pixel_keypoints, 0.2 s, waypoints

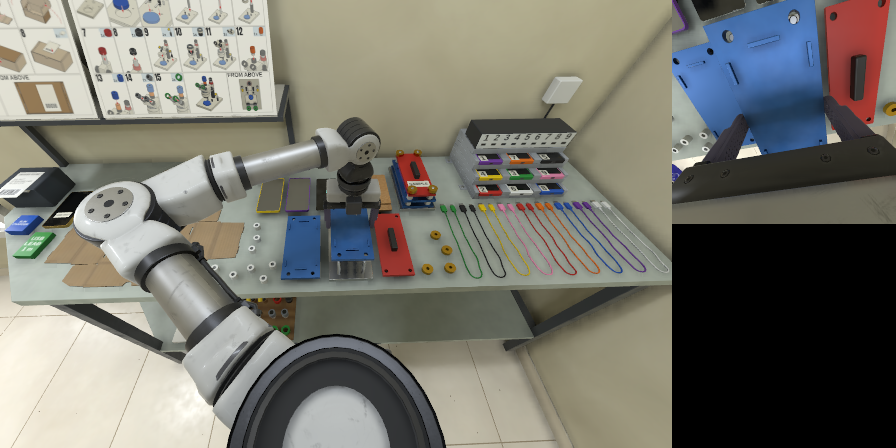R 35 -4 619, -1 64 77, 100 -1 3, 96. Base. Head 0 50. Camera 575, 0 -64 -77

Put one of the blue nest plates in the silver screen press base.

R515444509492500509534498507 B500500500 E501500
